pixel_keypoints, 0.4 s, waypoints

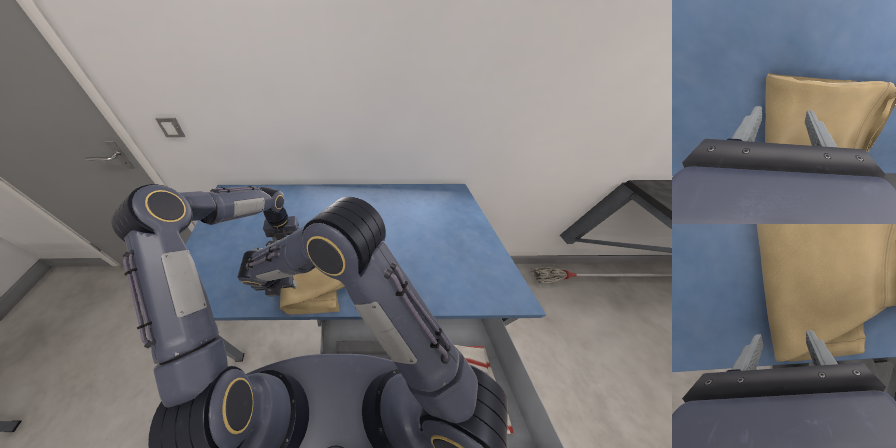R -173 202 733, 8 44 89, 99 -11 -4, 63. L -179 72 847, 10 66 75, 99 -11 -4, 62. Base. Camera 959, 0 -66 -75

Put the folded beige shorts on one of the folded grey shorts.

R436587558438599550459596550 L442511544461537540443541540 B500500500
